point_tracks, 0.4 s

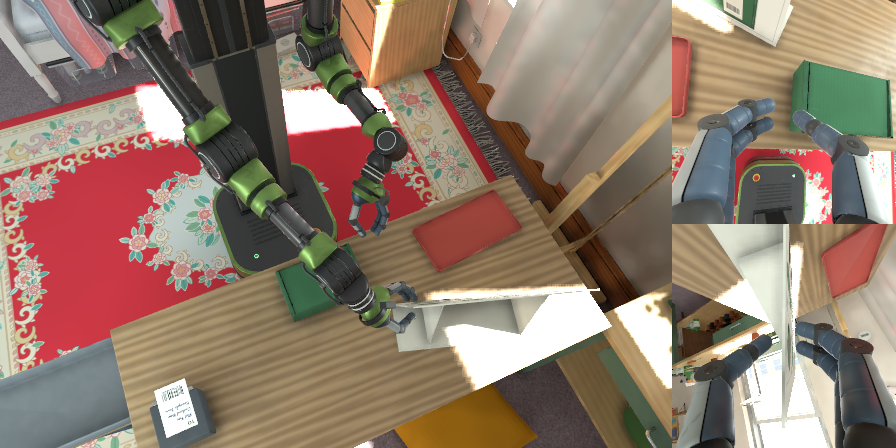R 170 192 1145, 74 12 67, -4 -98 22, 25, tips 0 -22 145, 12 20 147, -12 20 146. L 89 16 1319, 6 89 46, -90 25 -36, 19, tips 0 19 146, 12 -18 146, -12 -18 146. Base. Camera 2198, 1 -42 -91
0: (373.1, 305.3, 1.065)
1: (409.1, 315.5, 1.140)
2: (407.8, 296.0, 1.150)
3: (0.000, -0.022, 0.145)
4: (0.012, 0.020, 0.147)
5: (-0.012, 0.020, 0.146)
10: (366.8, 187.8, 1.264)
11: (361.7, 230.9, 1.312)
12: (374.6, 227.2, 1.326)
13: (0.000, 0.019, 0.146)
14: (0.012, -0.018, 0.146)
15: (-0.012, -0.018, 0.146)
base: (0.000, 0.000, 0.000)

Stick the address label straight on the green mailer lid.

0: (330.5, 316.2, 1.025)
1: (372.8, 325.4, 1.095)
2: (373.6, 308.8, 1.100)
3: (0.000, -0.015, 0.143)
4: (0.012, 0.015, 0.145)
5: (-0.012, 0.015, 0.145)
10: (366.7, 187.8, 1.263)
11: (361.6, 230.9, 1.312)
12: (374.4, 227.2, 1.326)
14: (0.012, -0.017, 0.146)
